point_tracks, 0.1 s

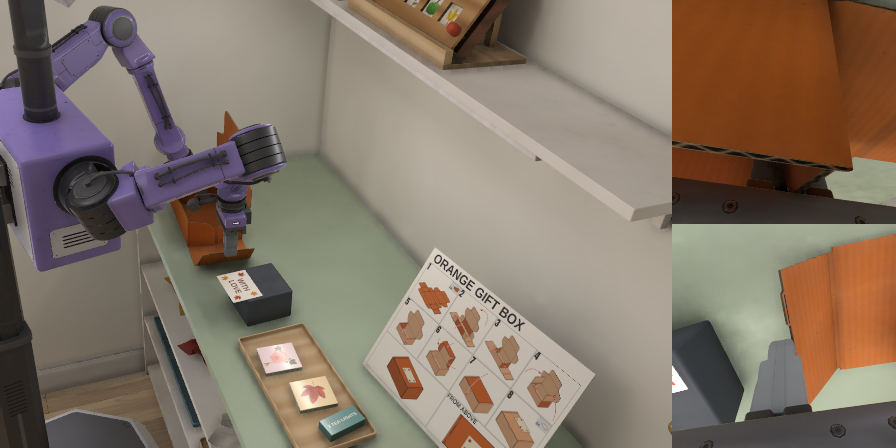R -256 64 1746, -9 85 52, -37 -52 77, 0. L -376 -80 2061, 34 70 63, -37 -52 77, 7. Base. Camera 1874, 9 -84 -53
0: (230.3, 207.0, 1.684)
1: (230.5, 251.7, 1.739)
2: (228.4, 247.3, 1.754)
10: (184.0, 163.8, 1.986)
11: (202.7, 192.9, 2.072)
12: (204.8, 197.5, 2.051)
base: (0.000, 0.000, 0.000)

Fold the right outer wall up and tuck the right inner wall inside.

0: (227.6, 196.4, 1.708)
1: (227.9, 240.7, 1.764)
2: (225.8, 236.3, 1.779)
10: (183.9, 167.8, 1.995)
11: (202.8, 197.3, 2.077)
12: (204.3, 200.7, 2.062)
